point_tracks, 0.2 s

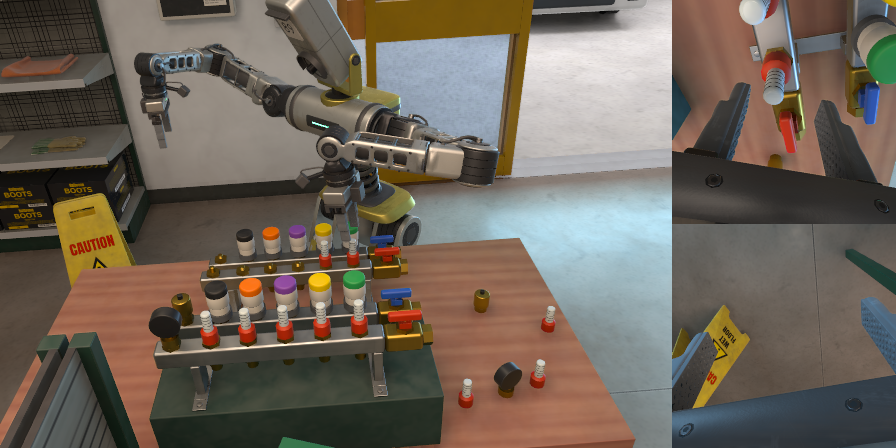R -498 -258 1669, 5 84 54, 13 53 -84, 110. L 31 11 1290, 17 85 50, 33 -52 78, 50. Base. Camera 1759, -5 -84 -54
0: (155.2, 94.9, 1.605)
1: (166.9, 125.9, 1.724)
2: (161.6, 143.7, 1.615)
10: (339.9, 180.4, 1.230)
11: (353.8, 219.6, 1.317)
12: (343.9, 236.2, 1.262)
base: (0.000, 0.000, 0.000)

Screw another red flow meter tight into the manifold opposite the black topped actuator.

0: (155.2, 95.0, 1.605)
1: (166.9, 125.9, 1.724)
2: (161.7, 143.7, 1.615)
10: (364.1, 186.4, 1.219)
11: (374.1, 224.8, 1.309)
12: (369.5, 242.2, 1.252)
